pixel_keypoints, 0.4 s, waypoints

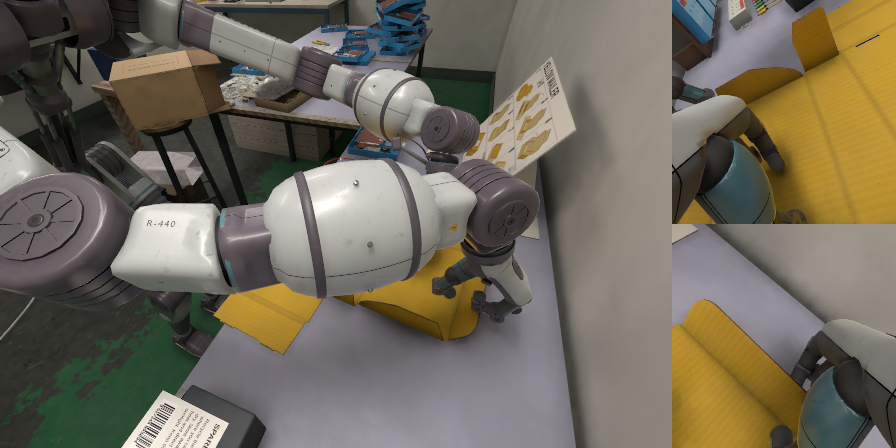R 226 143 539, -29 63 72, 92 40 3, 27, tips 24 25 133, 25 90 134, 8 55 94. L 179 52 673, 7 66 75, 28 -74 62, 29, tips 23 -22 151, 23 -88 146, 9 -56 78. Base. Camera 533, -5 -72 -70

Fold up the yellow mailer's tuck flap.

R632540522593599517616607511t500500500i501495498m500499499 L585489534579528531576557526t499501501i499495502m500501501 B500500500
